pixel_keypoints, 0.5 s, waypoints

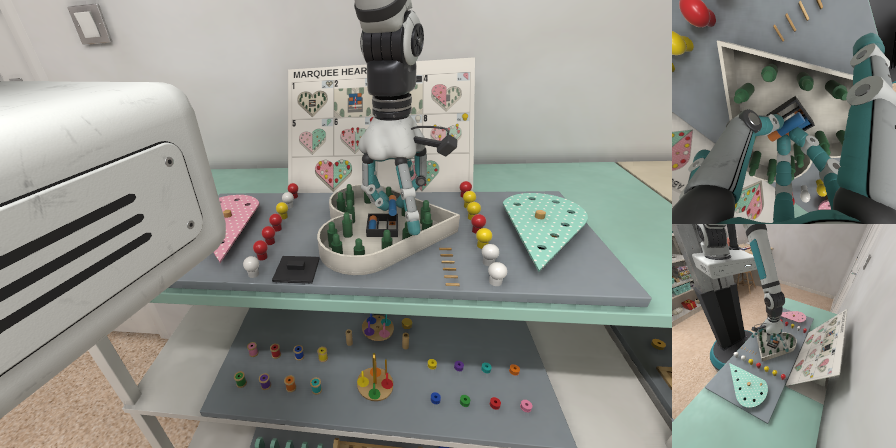R 98 -42 625, 8 85 52, -99 0 16, 14, tips 0 -14 146, 104 -34 137, 9 12 146, -9 12 146, -103 -34 137. Base. Camera 1179, -8 -85 -52

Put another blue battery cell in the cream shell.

R554377516562473515547473514t500503500i501500499m500499500r501497499l500500500 B500500500
